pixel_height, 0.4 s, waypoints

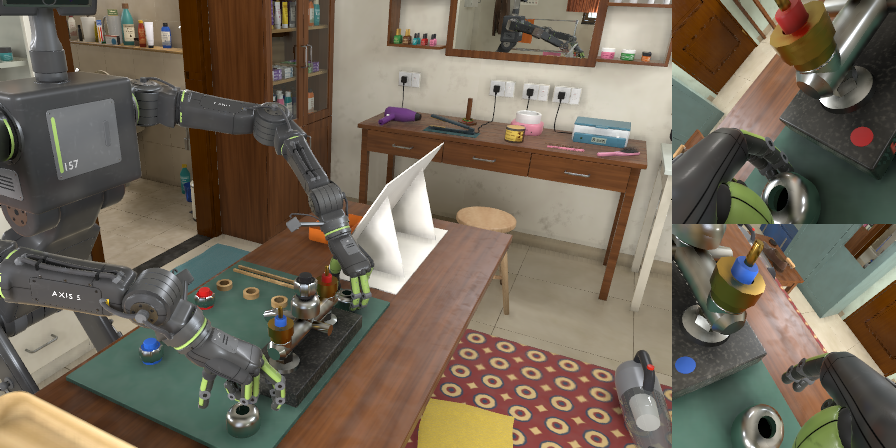R -132 587 660, 2 100 0, 100 -2 6, 96, tips 15 -9 124, 23 102 125, 6 102 125, -10 40 66, -21 39 60. L 41 625 1030, -1 100 0, -62 -1 78, 47, tips 15 -16 124, 24 -78 125, 7 -78 125, -10 -43 56, -22 -42 51. Base. Camera 652, 1 40 92, 100 -3 0

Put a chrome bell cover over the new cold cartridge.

R240398065t500500500i500500500m500501500r500500500l500500500 L345299023500500500485t502485498i499507499m500507499r500500500l500500500 B500500500
